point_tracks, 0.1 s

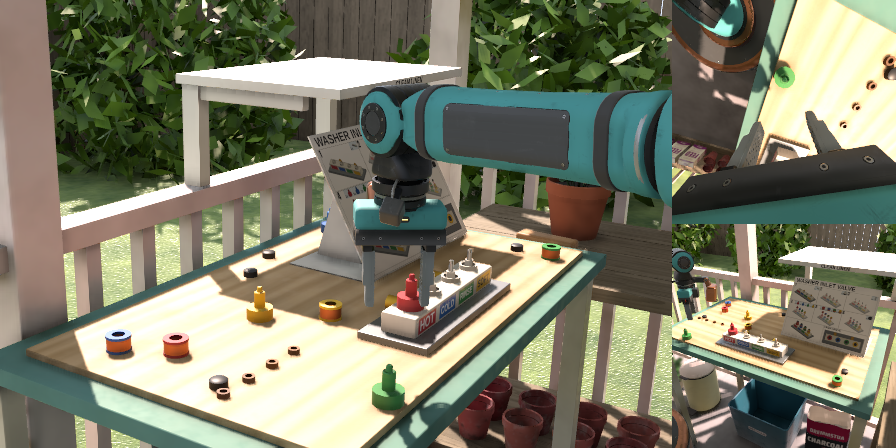R 77 91 1074, -1 96 27, -100 0 -5, 59. Base. Camera 517, 2 -96 -27
0: (398.9, 202.8, 1.042)
1: (426.5, 294.3, 1.076)
2: (364.7, 294.5, 1.073)
base: (0.000, 0.000, 0.000)

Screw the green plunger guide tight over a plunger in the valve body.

0: (394.7, 232.9, 1.010)
1: (419.4, 322.5, 1.057)
2: (361.3, 330.3, 1.029)
